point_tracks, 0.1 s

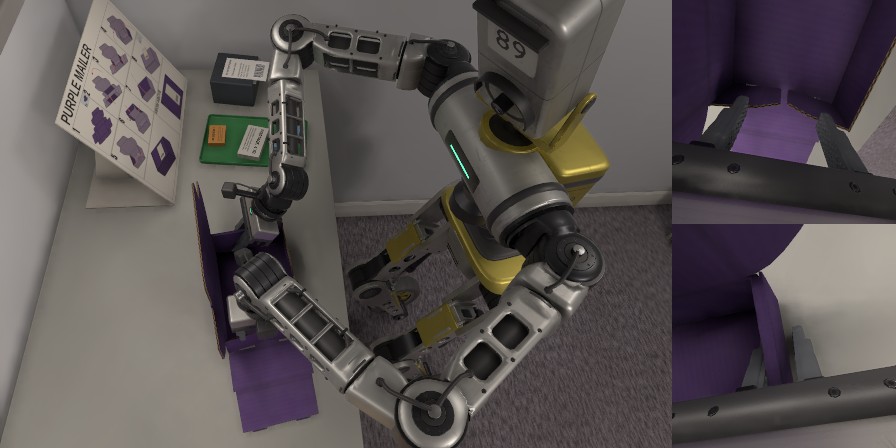R -213 36 990, -60 55 59, -25 -82 51, 19. L -128 190 838, -9 53 84, 97 -14 20, 73. Base. Camera 892, 8 -54 -84
0: (263.8, 208.3, 0.919)
1: (236.9, 247.8, 0.980)
2: (234.3, 232.4, 1.000)
10: (261.9, 301.9, 0.737)
11: (289.9, 323.0, 0.847)
12: (238.6, 332.7, 0.828)
base: (0.000, 0.000, 0.000)

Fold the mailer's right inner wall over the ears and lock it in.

0: (262.5, 208.5, 0.926)
1: (235.8, 247.4, 0.987)
2: (233.3, 232.4, 1.007)
10: (263.1, 306.3, 0.750)
11: (291.2, 326.8, 0.860)
12: (240.4, 336.6, 0.842)
base: (0.000, 0.000, -0.001)
